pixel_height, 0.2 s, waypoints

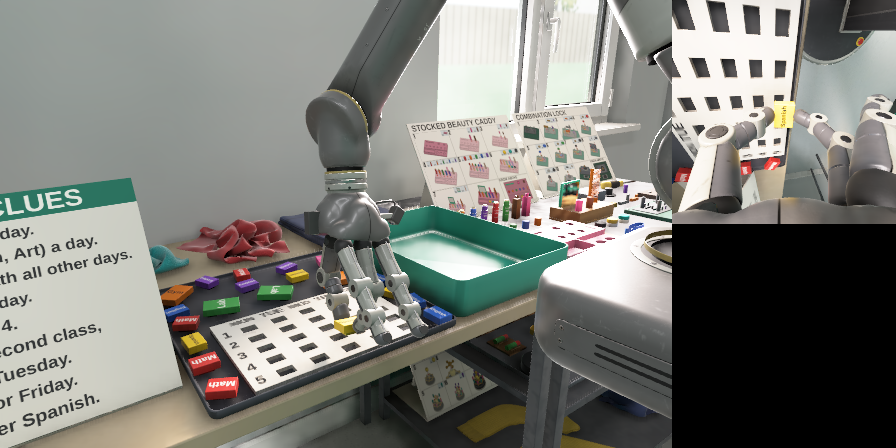R 10 320 601, 1 98 -22, 52 -19 -83, 24, tips 0 -25 176, 30 111 168, 0 23 178, -30 117 164. Base. Camera 387, -1 29 96, 100 3 0

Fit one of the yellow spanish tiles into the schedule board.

R350321053501500499485t500503499i500505496m500495498r500501499 B500500500
